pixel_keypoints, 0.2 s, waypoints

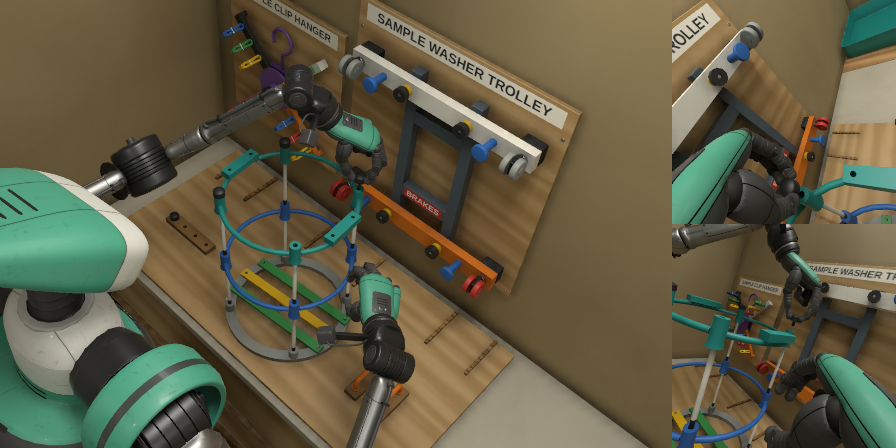R 31 126 1323, -31 9 95, 22 -96 16, 36, tips 15 22 124, 24 72 125, 7 72 125, -10 40 66, -21 39 59. L 46 -92 1366, 2 66 75, -100 1 2, 14, tips 15 -32 124, 24 -60 125, 7 -61 126, -10 -42 56, -22 -42 51. Base. Camera 2204, 6 -66 -75

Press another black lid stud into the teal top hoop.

R540602500513622500518582500t500500500i500500499m500500500r500500500l500500499 L523358507517431506528431506t502480493i497509497m499511496r500500500l500500500 B500500500
